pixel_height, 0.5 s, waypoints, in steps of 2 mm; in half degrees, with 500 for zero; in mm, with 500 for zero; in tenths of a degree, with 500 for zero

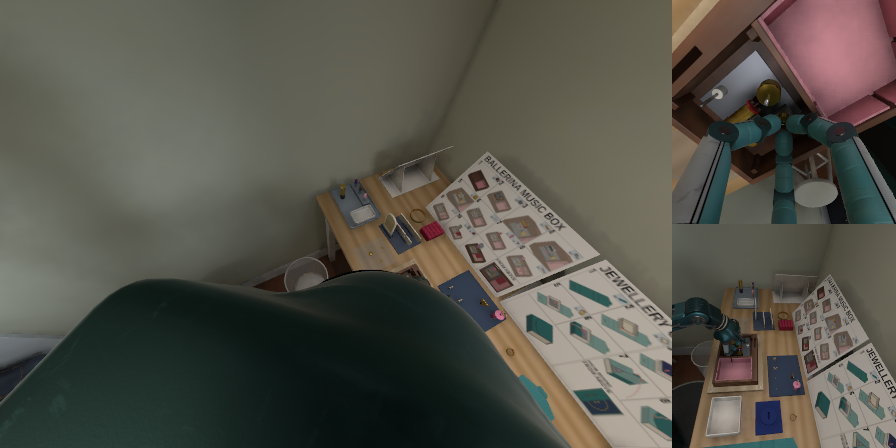R 225 775 136, 0 100 0, -66 0 -75, 7, tips 0 -13 152, 10 6 151, -10 6 151. Base. Camera 1607, 0 88 48, 100 0 0

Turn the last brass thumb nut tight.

R403299418500490500502t500502501i500500501m500499501 B500500499
